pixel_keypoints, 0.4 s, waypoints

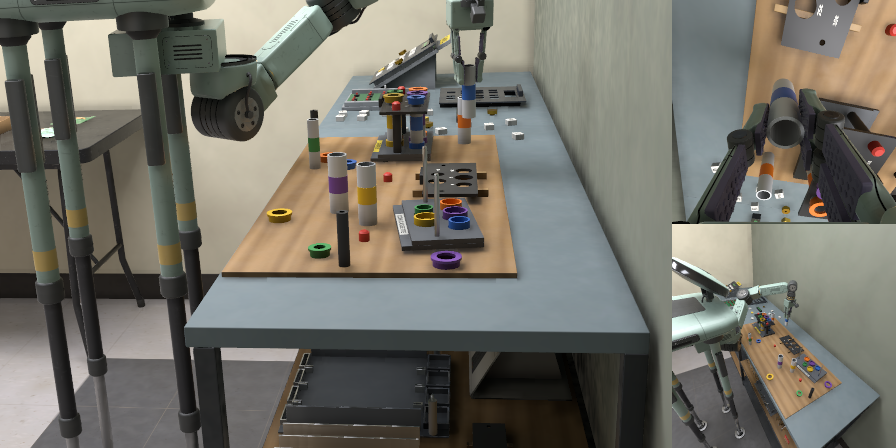R 266 -301 1841, 4 93 36, -100 7 -6, 25. Base. Camera 502, -5 -95 -31

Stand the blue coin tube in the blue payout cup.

R630207421634304424623305424 B500500500
